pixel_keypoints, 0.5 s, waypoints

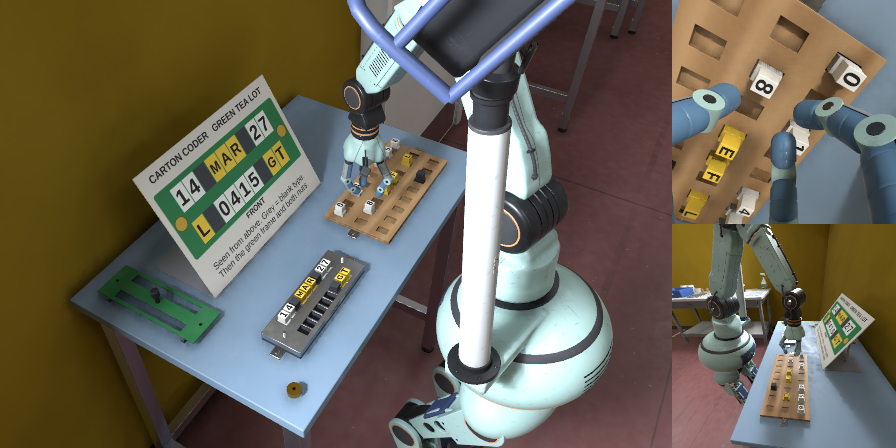R 62 -87 1454, 1 72 69, -86 -35 37, 31, tips 0 -40 147, 13 8 147, -14 7 147. Base. Camera 1049, 0 -71 -71

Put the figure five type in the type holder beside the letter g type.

R547315593553380590537371587t500500500i500500500m500500500
